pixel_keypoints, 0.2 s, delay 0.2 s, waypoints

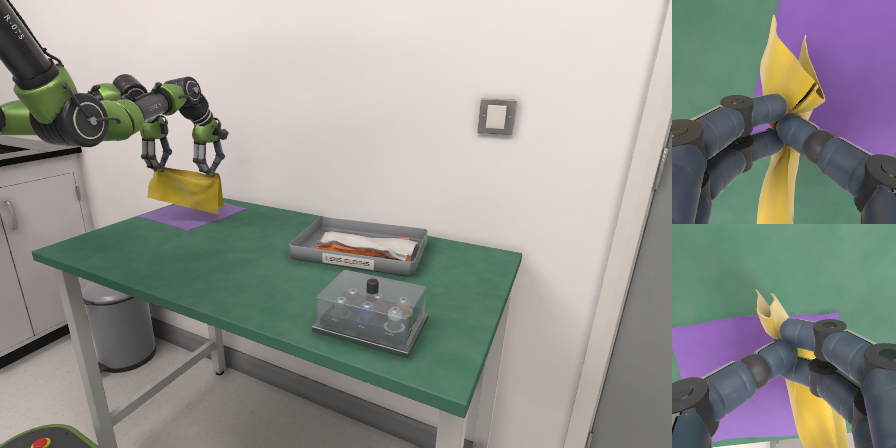R -364 -154 1267, 0 94 35, -54 29 -79, 0, tips 0 -1 141, 12 6 144, -12 2 143. L -537 -175 1323, 0 94 35, 34 -33 88, 0, tips 0 5 142, 12 -7 145, -12 -6 144. Base. Camera 469, 0 -94 -35

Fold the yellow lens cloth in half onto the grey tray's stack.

R373358503380419503375421503t500514492i500486493m500488494 L321354502329412502324414502t500484492i500515493m500513494 B500499500
